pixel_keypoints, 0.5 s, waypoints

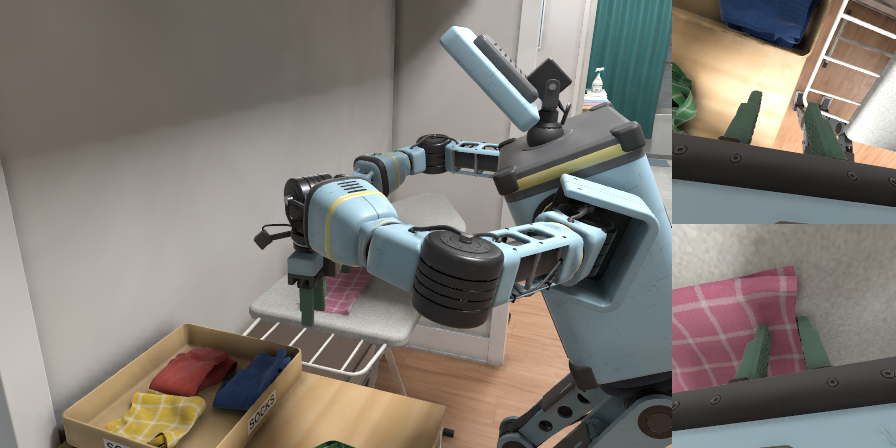R 30 110 1441, 1 96 29, 24 -28 93, 31. L -39 152 947, 0 94 33, 31 -32 90, 47. Base. Camera 1466, -1 -95 -33

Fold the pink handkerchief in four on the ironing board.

R509498496508566501511560489 L476533500 B500501500
